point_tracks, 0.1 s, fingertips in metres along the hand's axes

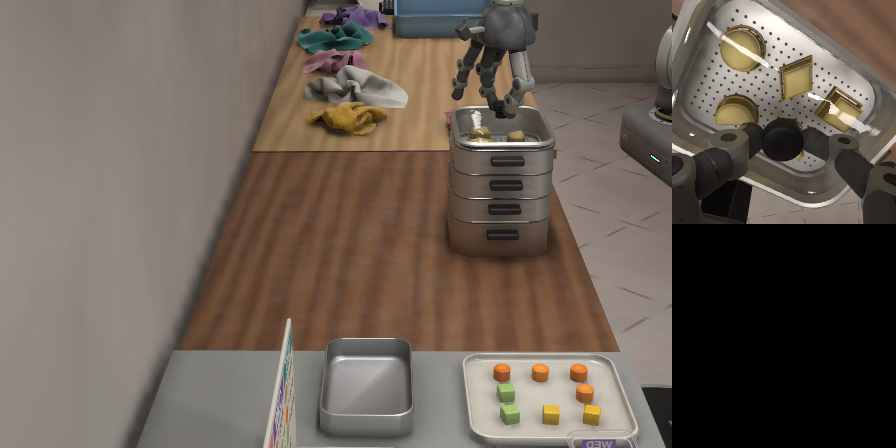R 294 -218 1887, 1 91 41, -46 -36 81, 27, tips 0 -27 175, 30 95 176, 0 23 177, -30 95 177. Base. Camera 788, -2 -92 -39
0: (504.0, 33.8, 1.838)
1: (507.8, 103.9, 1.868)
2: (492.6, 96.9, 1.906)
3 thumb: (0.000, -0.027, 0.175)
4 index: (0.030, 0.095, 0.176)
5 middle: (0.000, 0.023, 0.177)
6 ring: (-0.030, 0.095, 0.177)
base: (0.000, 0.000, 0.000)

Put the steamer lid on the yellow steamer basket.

0: (504.2, 35.6, 1.840)
1: (505.4, 104.5, 1.875)
2: (494.8, 99.6, 1.902)
3 thumb: (0.000, -0.023, 0.174)
5 middle: (0.000, 0.016, 0.175)
6 ring: (-0.030, 0.094, 0.177)
